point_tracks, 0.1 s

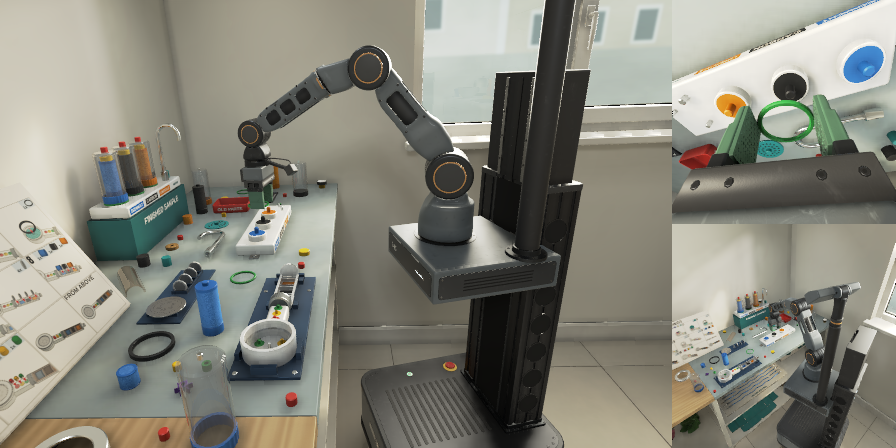R -207 -64 1127, 4 94 35, -19 35 -92, 57. Base. Camera 427, -4 -94 -35
0: (256.4, 157.2, 1.085)
1: (265.6, 196.0, 1.162)
2: (255.8, 204.2, 1.092)
base: (0.000, 0.000, 0.000)

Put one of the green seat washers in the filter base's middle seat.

0: (257.0, 158.0, 1.084)
1: (265.6, 197.3, 1.157)
2: (257.1, 204.4, 1.095)
